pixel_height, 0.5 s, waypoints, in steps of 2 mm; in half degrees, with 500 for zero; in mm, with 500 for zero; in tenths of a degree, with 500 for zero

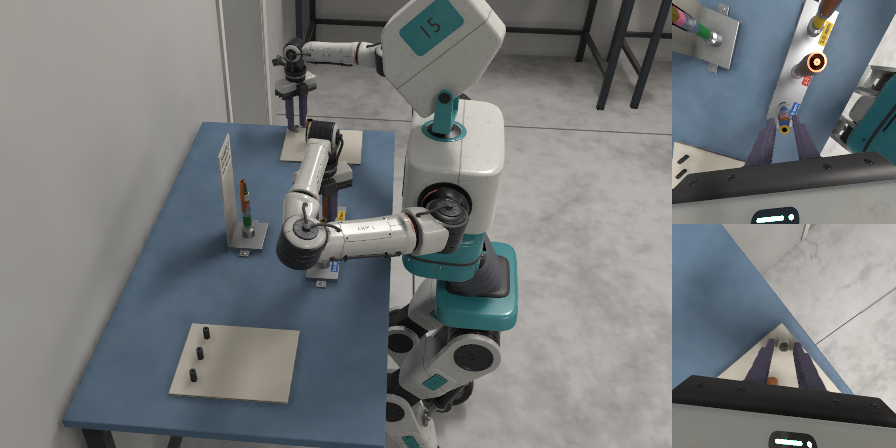R -116 1136 1953, 0 100 0, 79 0 61, 35. L -20 1033 1289, 0 100 0, 91 0 40, 31. Base. Camera 2008, 1 62 78, 100 -1 0

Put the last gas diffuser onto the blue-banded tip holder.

R296126432500500500478 L322227488500499500500 B500500500
